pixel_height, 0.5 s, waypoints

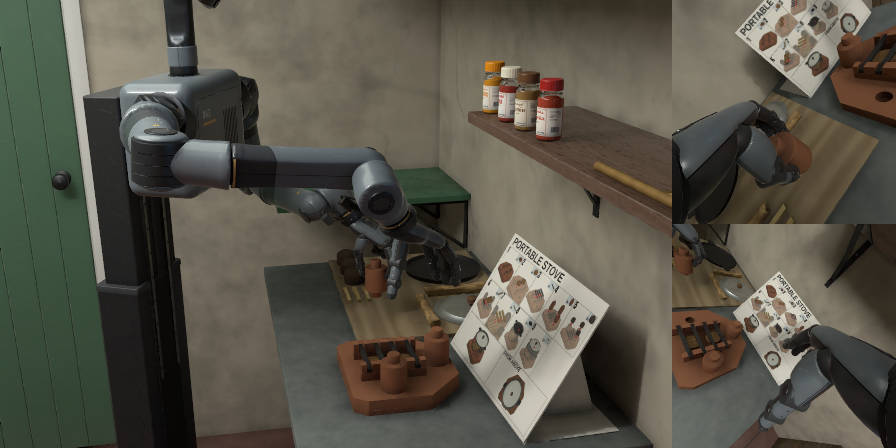R 130 530 1296, 0 100 0, 80 0 61, 96, tips 17 -13 122, 29 106 123, 6 107 125, -18 107 121. L 79 706 1814, 0 100 1, -97 0 23, 46, tips 16 -16 124, 26 -78 125, 6 -78 125, -14 -42 57. Base. Camera 845, -1 31 95, 100 3 0

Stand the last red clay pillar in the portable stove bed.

R416283315500500500500t500500500i500500500m500500500r500500500 L374302134499517500485t502471493i499515497m500516496r500501500 B500500500
